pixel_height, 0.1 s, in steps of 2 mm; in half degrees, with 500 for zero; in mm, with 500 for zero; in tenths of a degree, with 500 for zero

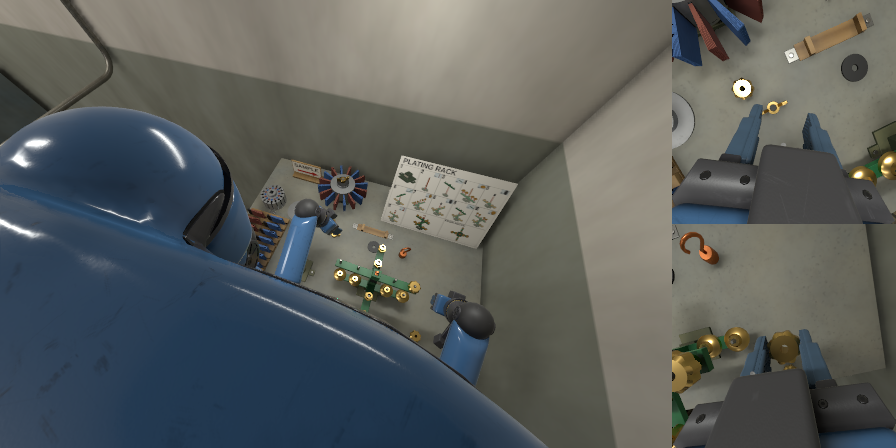R 329 743 122, 14 94 31, 91 0 -40, 36. L -8 791 421, 35 90 25, 59 0 -81, 50. Base. Camera 1752, 0 88 48, 100 0 0

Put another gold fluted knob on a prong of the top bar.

R436301526500485500488 L332222474499481502500 B500500500
